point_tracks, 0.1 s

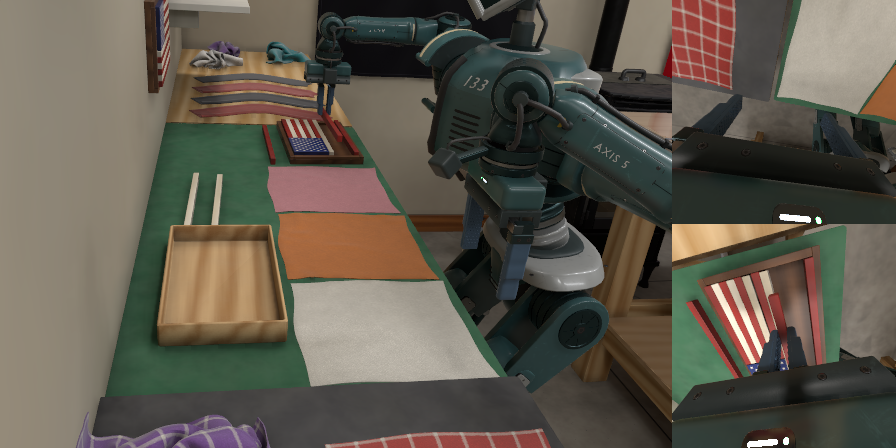R -30 -294 1676, -9 90 42, 98 0 21, 11. L 182 46 780, -8 90 43, -16 -44 88, 110. Base. Camera 535, 8 -90 -43
0: (327.3, 61.9, 1.626)
1: (317.4, 108.7, 1.673)
2: (329.1, 109.1, 1.679)
10: (505.8, 167.8, 0.728)
11: (467.8, 236.6, 0.838)
12: (508.1, 290.2, 0.723)
base: (0.000, 0.000, 0.000)

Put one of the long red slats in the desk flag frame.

0: (330.3, 63.8, 1.648)
1: (321.5, 109.9, 1.696)
2: (331.8, 110.2, 1.702)
